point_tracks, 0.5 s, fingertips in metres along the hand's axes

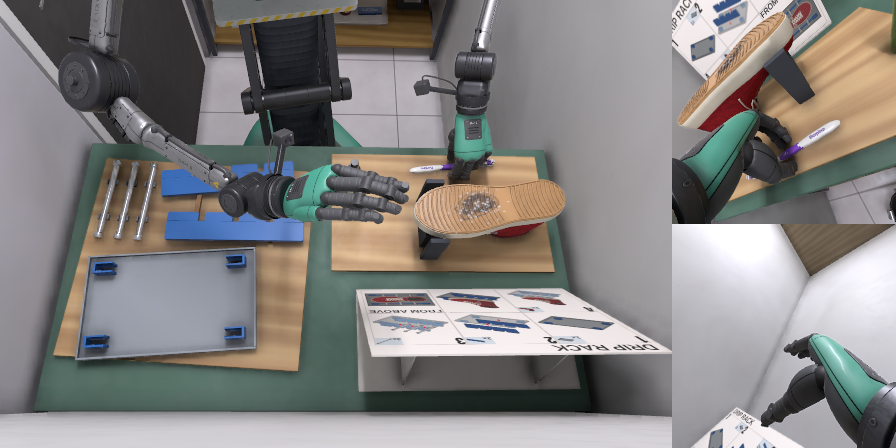R 67 -26 612, 95 32 6, 15 -28 -95, 96, tips 15 -12 123, 21 102 125, 4 106 125, -12 107 122, -28 104 102. L 257 -129 1007, -1 36 93, -11 -93 35, 28, tips 15 -24 125, 24 -69 126, 6 -65 125, -10 -40 67, -21 -39 60. Base. Camera 911, 3 -36 -93
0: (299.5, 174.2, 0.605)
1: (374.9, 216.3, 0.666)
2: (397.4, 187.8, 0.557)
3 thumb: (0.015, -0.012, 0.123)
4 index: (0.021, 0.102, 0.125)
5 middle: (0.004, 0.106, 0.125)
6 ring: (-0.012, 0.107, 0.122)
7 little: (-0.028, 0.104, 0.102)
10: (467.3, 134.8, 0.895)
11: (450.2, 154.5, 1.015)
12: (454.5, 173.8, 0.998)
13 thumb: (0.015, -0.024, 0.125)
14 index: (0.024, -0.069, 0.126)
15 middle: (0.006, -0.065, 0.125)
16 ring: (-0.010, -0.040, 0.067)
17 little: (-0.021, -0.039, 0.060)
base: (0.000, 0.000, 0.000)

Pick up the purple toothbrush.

0: (299.9, 174.8, 0.605)
1: (375.2, 216.9, 0.667)
2: (397.8, 188.6, 0.557)
4 index: (0.021, 0.106, 0.124)
6 ring: (-0.012, 0.107, 0.121)
10: (466.6, 135.7, 0.899)
11: (450.8, 160.6, 1.015)
12: (452.5, 168.6, 1.008)
13 thumb: (0.015, -0.035, 0.124)
14 index: (0.024, -0.056, 0.125)
15 middle: (0.006, -0.056, 0.125)
17 little: (-0.021, -0.039, 0.059)
